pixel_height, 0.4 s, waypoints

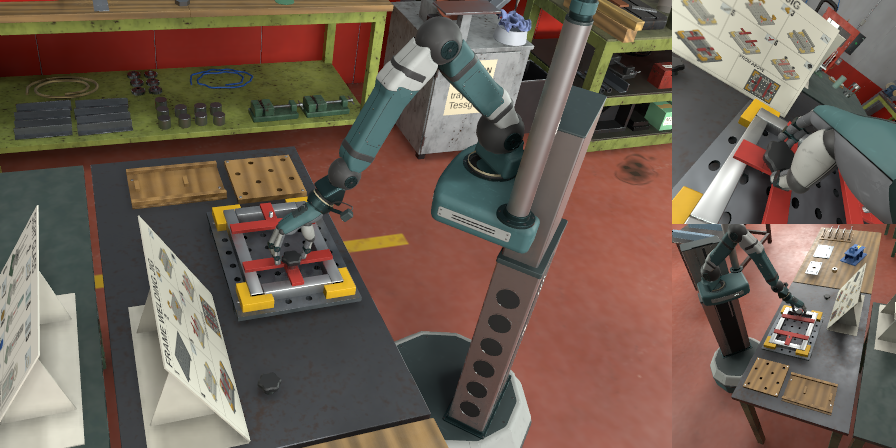R 6 1094 1263, 3 99 -17, -98 0 -19, 43, tips 6 22 123, 22 84 127, 7 76 126. Base. Camera 1196, 6 61 79, 100 -10 0

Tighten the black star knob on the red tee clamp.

R291256103499501500486t506507499i500500500m499494499 B500500500
